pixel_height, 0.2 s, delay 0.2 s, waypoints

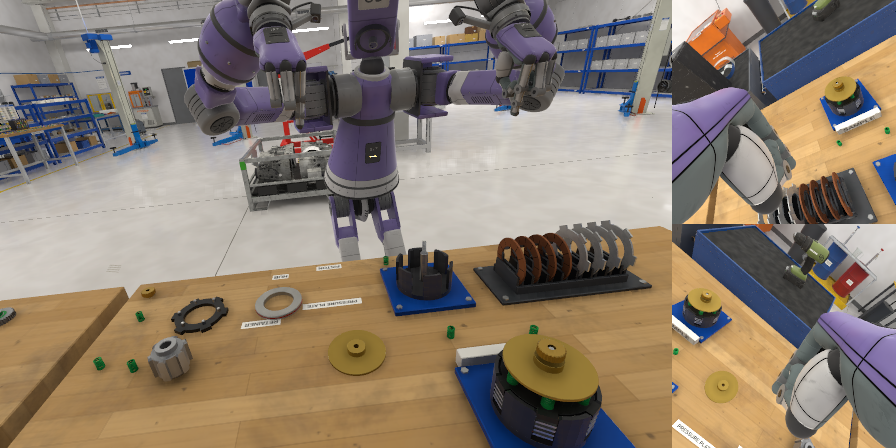R -66 63 542, 0 100 0, 23 0 -97, 0, tips 21 44 80, 18 47 124, 6 44 74, -10 40 66. L 314 85 618, 0 100 0, -22 0 97, 0, tips 21 -44 80, 18 -48 125, 6 -44 75, -10 -40 66. Base. Camera 440, -4 41 91, 100 9 0

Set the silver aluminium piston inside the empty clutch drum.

R296120378500500500500t500501500i500501501m500500500r500500500 L515106357500500499500t500500500i500500500m500500500r500500500 B499492496
